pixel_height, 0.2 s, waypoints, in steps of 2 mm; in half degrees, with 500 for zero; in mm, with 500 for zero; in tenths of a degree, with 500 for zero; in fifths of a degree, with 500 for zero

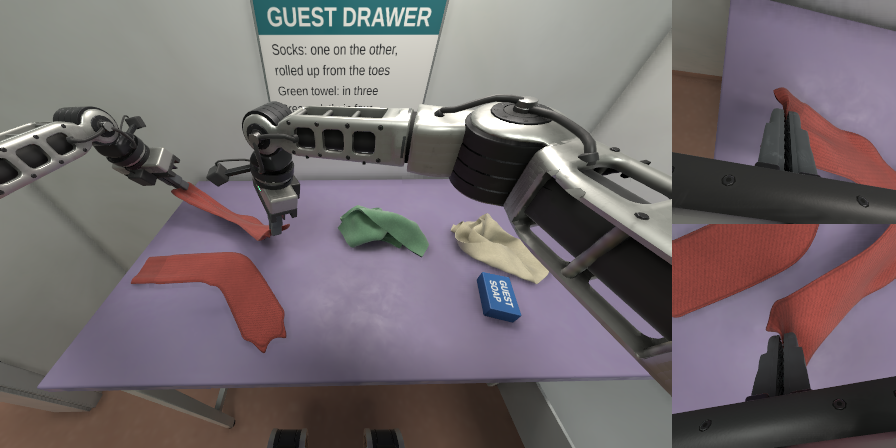R -127 328 341, -16 99 3, -48 -11 87, 3. L -402 327 499, 13 88 46, 99 -10 -9, 3. Base. Head 0 43. Camera 1247, 0 68 73, 100 0 0

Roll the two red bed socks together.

R278227470504496501497 L174184471491498497497 B500500500
